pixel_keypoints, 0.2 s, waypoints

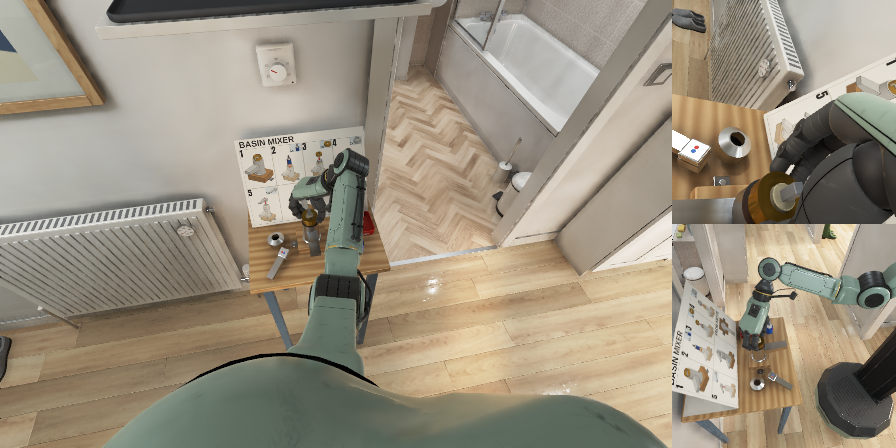R -81 -27 980, 1 60 80, -91 -33 26, 42, tips 20 25 149, 31 86 150, 8 87 149, -13 51 68. Camera 1758, 0 -61 -80

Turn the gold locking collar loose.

R470444500481486505464483494t500500499i500501500m500501500r500499501
